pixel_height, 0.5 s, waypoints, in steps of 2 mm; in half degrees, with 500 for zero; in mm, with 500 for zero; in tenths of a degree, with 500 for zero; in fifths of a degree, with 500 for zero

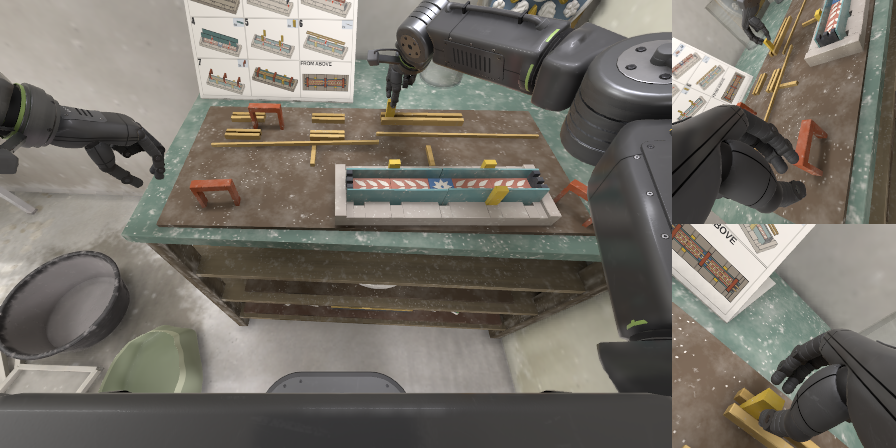R 130 370 595, 0 100 1, 2 -1 100, 24, tips 13 21 105, 20 57 105, 5 58 105, -8 34 55, -18 32 50. L -279 302 288, 0 100 0, -71 0 -70, 15, tips 12 -25 105, 20 -53 106, 5 -53 105, -9 -34 55, -18 -33 50. Base. Head 0 56. Camera 1183, 0 83 56, 100 0 0

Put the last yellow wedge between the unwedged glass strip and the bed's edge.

R392099404500500500491t499506500i500495500m500495500r500500499l500500499 L145174441t500500500i500500500m500499500r500500500l500500500 B500500500
